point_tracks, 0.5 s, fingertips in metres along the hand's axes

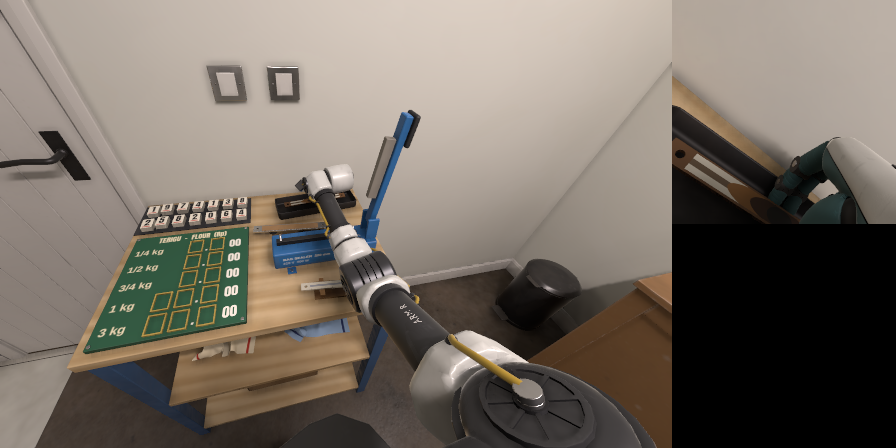R -72 -90 884, -16 58 80, -33 -79 51, 16, tips 14 31 124, 23 62 125, 6 62 125, -10 43 56, -22 42 51. Base. Head -35 37. Camera 555, 5 -74 -67
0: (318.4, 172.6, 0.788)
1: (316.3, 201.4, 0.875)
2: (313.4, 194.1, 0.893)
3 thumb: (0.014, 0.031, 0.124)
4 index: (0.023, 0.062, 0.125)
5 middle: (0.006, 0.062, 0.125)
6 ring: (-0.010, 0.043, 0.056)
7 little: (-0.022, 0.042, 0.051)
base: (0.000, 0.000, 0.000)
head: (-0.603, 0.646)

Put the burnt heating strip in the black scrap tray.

0: (318.5, 170.7, 0.784)
1: (316.8, 201.0, 0.867)
2: (313.0, 191.4, 0.891)
3 thumb: (0.015, 0.025, 0.125)
4 index: (0.023, 0.067, 0.125)
5 middle: (0.006, 0.067, 0.125)
6 ring: (-0.010, 0.043, 0.055)
